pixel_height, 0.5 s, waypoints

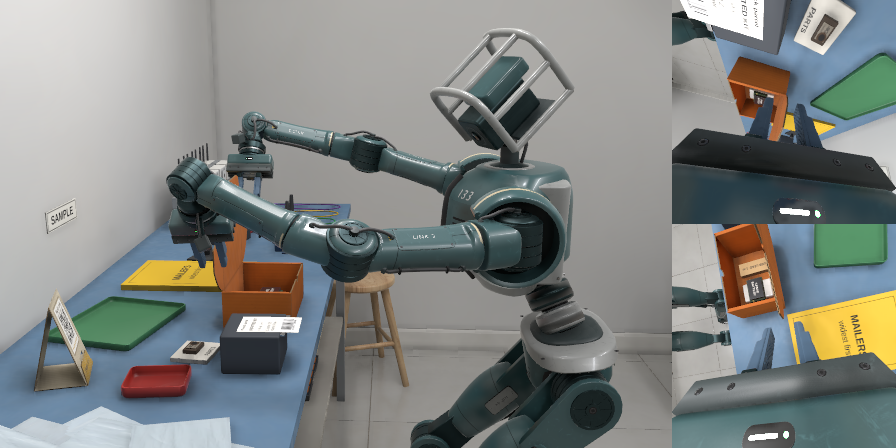R -222 379 1777, -5 83 -56, -100 -1 8, 29. L -239 403 1356, 7 85 53, -100 5 4, 30. Base. Camera 590, 0 24 97, 100 1 0

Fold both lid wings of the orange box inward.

R246202208 L212236221477502507500 B500500500
